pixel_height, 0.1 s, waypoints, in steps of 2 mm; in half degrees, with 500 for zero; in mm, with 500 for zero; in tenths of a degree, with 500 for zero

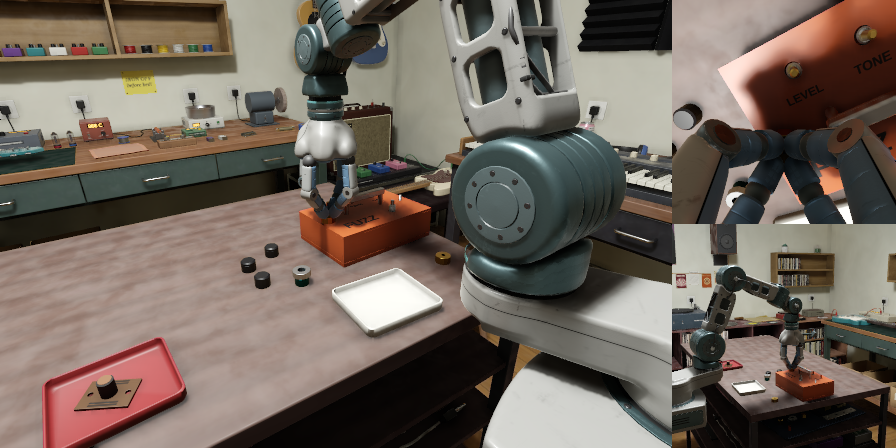R -22 254 648, -1 100 0, 80 1 -60, 7, tips 0 -13 157, 13 0 157, 0 13 156, -13 0 157. Base. Camera 1222, -1 41 91, 100 3 0

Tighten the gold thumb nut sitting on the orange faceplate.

R327212479499523499504t500499501i501500501m500502501r500500501 B500500500
